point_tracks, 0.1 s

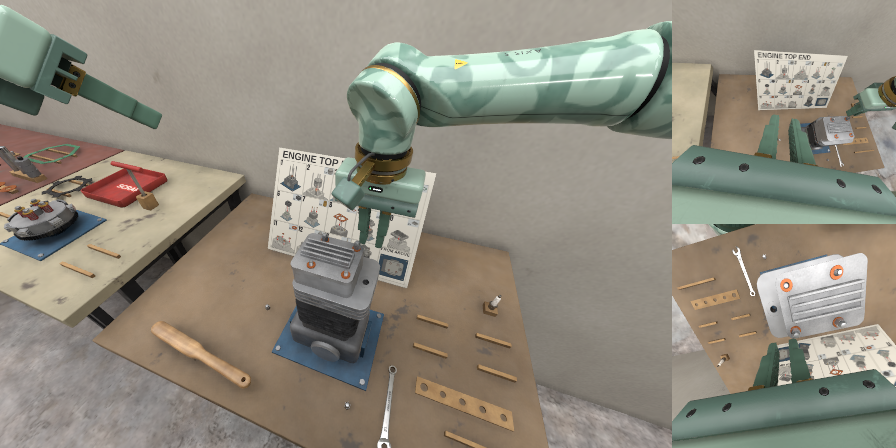R 58 21 404, 0 75 66, -94 -22 25, 15. L -233 -132 302, 41 15 90, 82 38 -43, 15. Base. Head 0 41. Camera 567, 0 -75 -66
0: (379.9, 169.6, 0.324)
1: (381.8, 238.5, 0.399)
2: (360.5, 233.3, 0.408)
10: (-30.3, 29.2, 0.193)
11: (148.6, 116.2, 0.294)
12: (134.4, 110.7, 0.309)
base: (0.000, 0.000, 0.000)
head: (0.001, 0.722)

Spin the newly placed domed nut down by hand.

0: (378.6, 171.7, 0.321)
1: (380.8, 240.7, 0.396)
2: (359.4, 235.4, 0.405)
10: (-30.7, 29.3, 0.193)
11: (148.3, 116.3, 0.294)
12: (134.2, 110.7, 0.309)
